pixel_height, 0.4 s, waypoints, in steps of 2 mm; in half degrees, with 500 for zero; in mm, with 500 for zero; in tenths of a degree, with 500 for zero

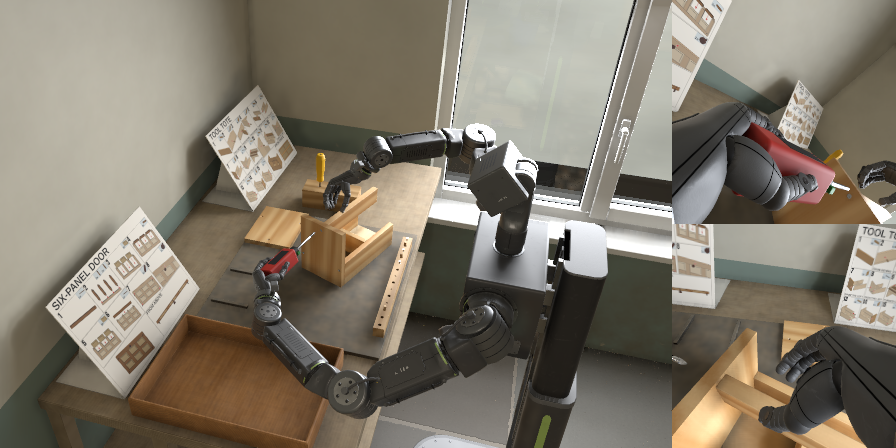R 14 1096 1604, -17 86 -49, -82 15 55, 36, tips 13 15 105, 18 63 105, 3 64 105, -11 64 102, -23 66 92. L -132 1123 1373, 56 -1 83, 83 1 -56, 34, tips 23 -16 104, 15 -64 105, 2 -60 105, -11 -56 102, -23 -59 92. Base. Camera 2134, 1 58 81, 100 -2 0

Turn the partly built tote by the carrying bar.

R335193531498502504501t500500500i500500500m500499500r500501500l500500499 L276272506500500500485t499454476i502526492m502516494r500506498l500500500 B500500500
